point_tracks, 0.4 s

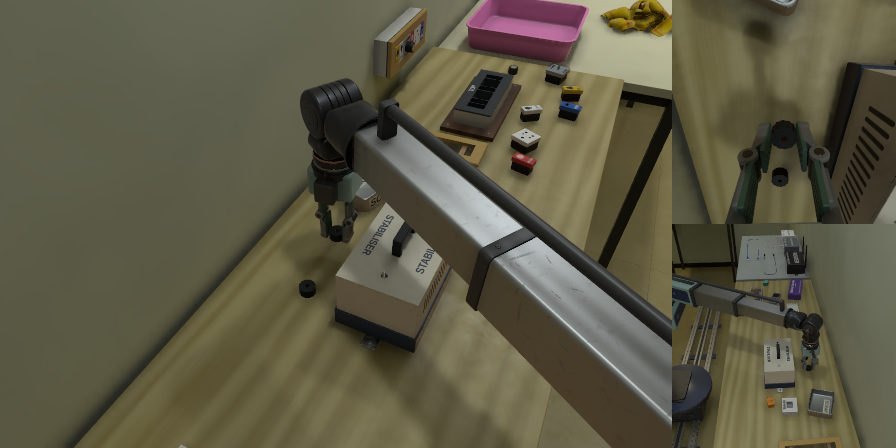R 2 9 874, 3 74 67, 93 23 -30, 26. Camera 639, -3 -75 -67
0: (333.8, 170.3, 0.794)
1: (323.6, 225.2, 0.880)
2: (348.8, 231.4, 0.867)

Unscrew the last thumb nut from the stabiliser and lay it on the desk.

0: (334.3, 187.9, 0.816)
1: (331.4, 241.1, 0.900)
2: (341.7, 244.7, 0.893)
